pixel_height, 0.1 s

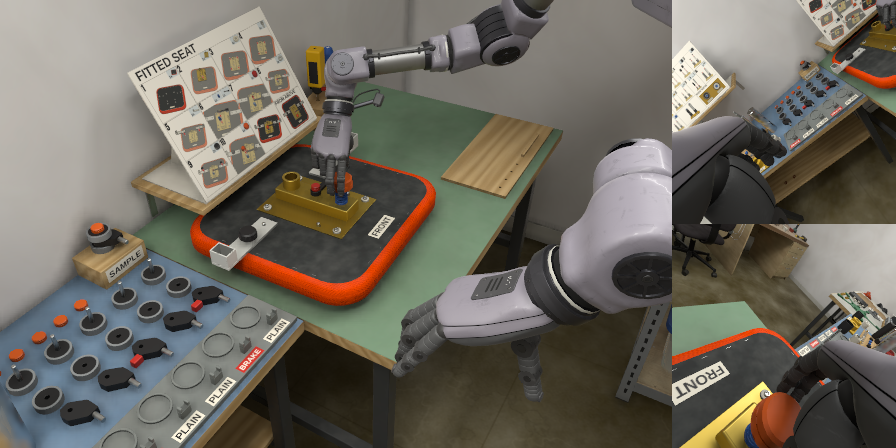R -14 753 1107, -1 100 1, -21 1 -98, 59, tips 15 10 124, 24 84 125, 5 84 126, -11 40 66, -27 38 60. L 118 488 392, -4 100 -8, 87 0 -49, 96, tips 15 12 123, 26 -105 124, 5 -106 125, -16 -106 122, -40 -102 103. Base. Camera 893, -2 62 79, 100 3 0

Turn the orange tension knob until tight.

R339179142500442499499t500500500i500500500m500500500r500500500l500500500 L472365405500500500500t500500500i500500500m500500500l500500500 B500500500
